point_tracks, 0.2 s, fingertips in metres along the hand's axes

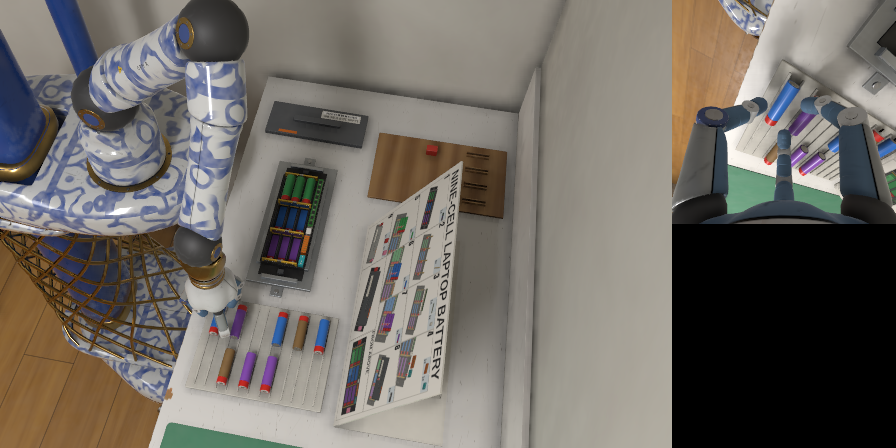R -217 167 1275, -1 55 84, 98 16 -9, 44, tips 0 -30 147, 26 15 147, -26 15 147. Base. Camera 1213, 2 -53 -85
0: (209.0, 282.2, 1.174)
1: (201.3, 309.8, 1.278)
2: (234.8, 315.7, 1.272)
3 thumb: (0.000, -0.030, 0.147)
4 index: (0.026, 0.015, 0.147)
5 middle: (-0.026, 0.015, 0.147)
base: (0.000, 0.000, 0.000)

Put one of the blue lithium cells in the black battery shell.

0: (209.9, 284.0, 1.183)
1: (208.1, 312.3, 1.285)
2: (229.5, 316.1, 1.282)
3 thumb: (0.000, -0.017, 0.147)
4 index: (0.015, 0.009, 0.147)
5 middle: (-0.016, 0.009, 0.147)
